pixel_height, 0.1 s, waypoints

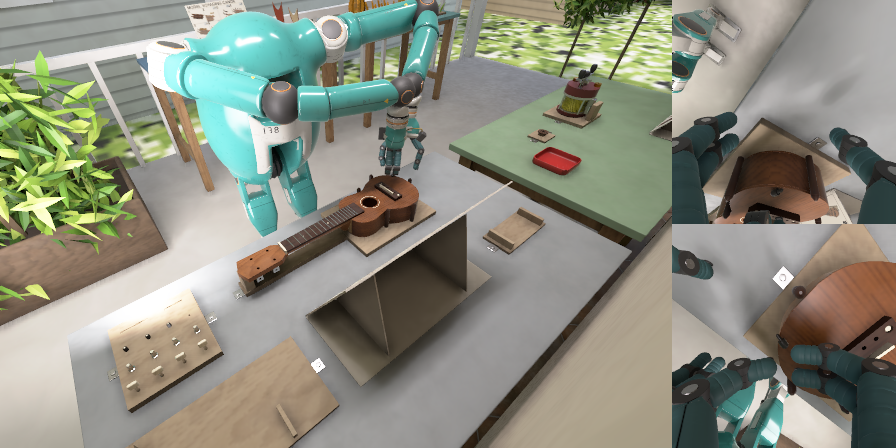R 149 554 833, -2 100 3, -11 2 -99, 12, tips 0 -15 130, 12 14 131, -12 14 130. L 191 587 917, -8 96 -27, 95 0 -30, 89, tips 0 54 145, 12 -53 147, -12 -53 147. Base. Camera 646, -2 68 73, 100 3 0

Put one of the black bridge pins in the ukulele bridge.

R390171083500500500499t500500500i500500499m500500500 L399162059500500500499t500499501i500500500m500500500 B501500500
